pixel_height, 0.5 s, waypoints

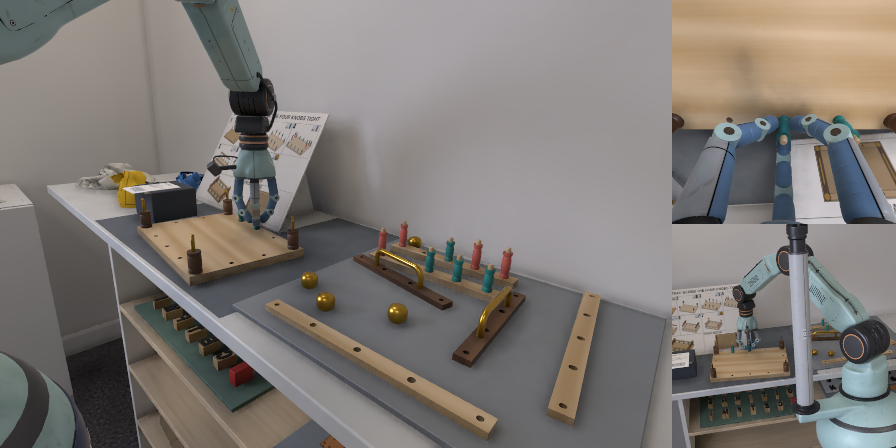R -167 240 807, 0 100 0, -17 0 99, 15, tips 0 -16 147, 13 8 146, -13 7 147. Base. Camera 284, 1 30 96, 100 -3 0

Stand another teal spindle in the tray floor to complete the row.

R255211058500500500511t500496500i505503500m495503500 B499500500
